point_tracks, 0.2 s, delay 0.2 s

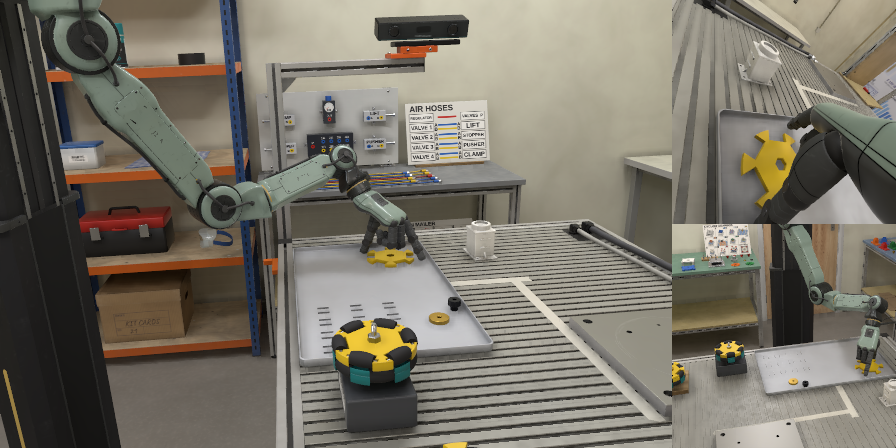R 136 73 1402, 6 96 29, 82 12 -56, 96, tips 18 -19 145, 29 140 143, 8 52 90, -13 49 79. Base. Camera 517, -4 -95 -30
0: (387.4, 206.1, 1.367)
1: (369.2, 248.6, 1.434)
2: (409.4, 255.4, 1.370)
3: (0.018, -0.019, 0.145)
4: (0.029, 0.140, 0.143)
5: (0.008, 0.052, 0.090)
6: (-0.013, 0.049, 0.079)
base: (0.000, 0.000, 0.000)

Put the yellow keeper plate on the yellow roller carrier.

0: (387.3, 207.7, 1.368)
1: (369.0, 250.0, 1.436)
2: (409.5, 256.9, 1.371)
3: (0.019, -0.020, 0.145)
6: (-0.014, 0.049, 0.079)
